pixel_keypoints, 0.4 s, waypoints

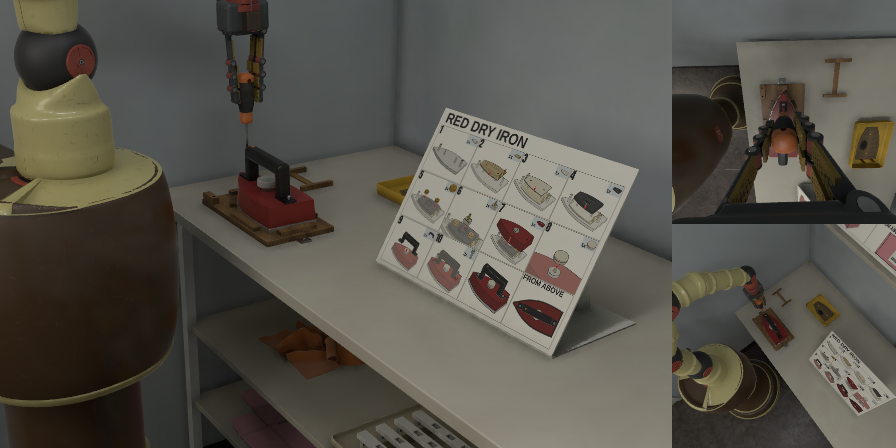R -181 -263 1907, 0 93 37, 83 -21 53, 31. Base. Camera 701, 1 -93 -37

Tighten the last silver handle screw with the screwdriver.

R406153482400248482417243482 B500500500
